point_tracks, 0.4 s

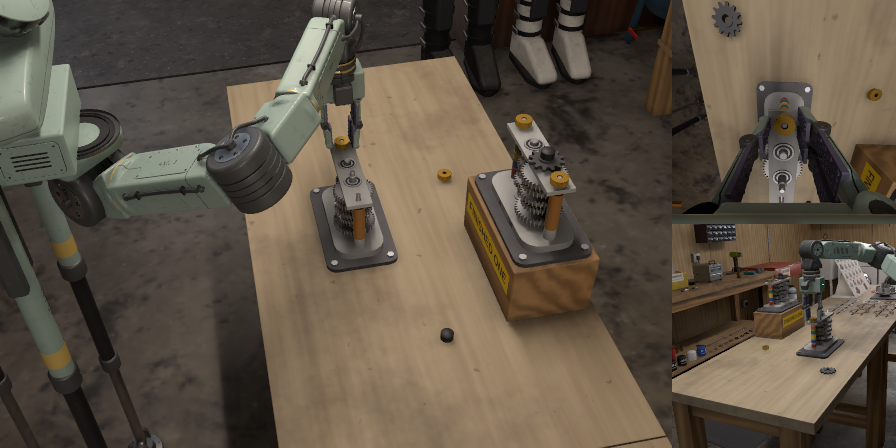R 9 -163 1507, 4 74 68, 98 -17 12, 34. Base. Camera 1054, -4 -74 -68
0: (337.5, 80.3, 1.426)
1: (325.9, 137.6, 1.503)
2: (354.2, 133.1, 1.510)
base: (0.000, 0.000, 0.000)

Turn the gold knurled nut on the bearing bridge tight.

0: (337.8, 80.3, 1.426)
1: (333.6, 143.3, 1.489)
2: (346.6, 127.4, 1.524)
